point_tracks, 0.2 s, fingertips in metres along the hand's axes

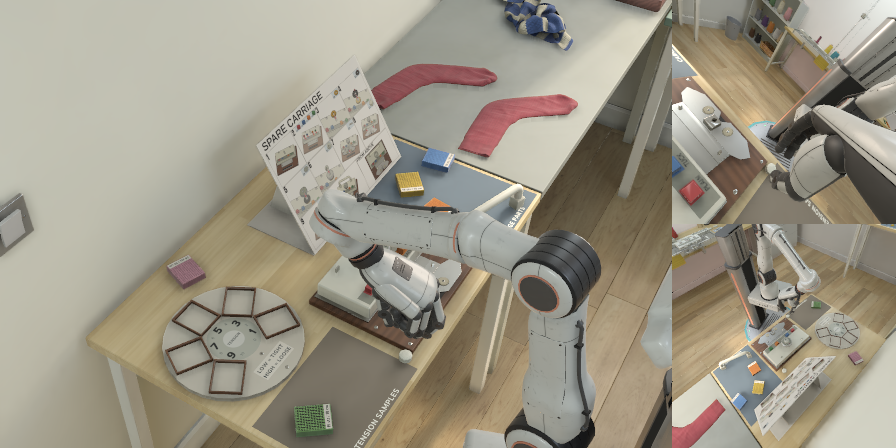R 130 188 1665, -3 71 70, 96 22 -18, 32, tips 21 40 176, 34 93 178, 9 94 178, -14 57 94, -30 55 85. Base. Camera 1391, 1 -72 -70
0: (409.1, 279.2, 1.581)
1: (389.9, 317.9, 1.669)
2: (416.6, 324.5, 1.660)
3 thumb: (0.021, 0.040, 0.176)
4 index: (0.034, 0.093, 0.178)
5 middle: (0.009, 0.094, 0.178)
6 ring: (-0.014, 0.057, 0.094)
7 little: (-0.030, 0.055, 0.085)
base: (0.000, 0.000, 0.000)

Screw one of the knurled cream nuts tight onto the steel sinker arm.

0: (407.4, 286.9, 1.584)
1: (388.4, 324.7, 1.673)
2: (415.0, 332.2, 1.662)
3 thumb: (0.022, 0.039, 0.176)
6 ring: (-0.015, 0.057, 0.094)
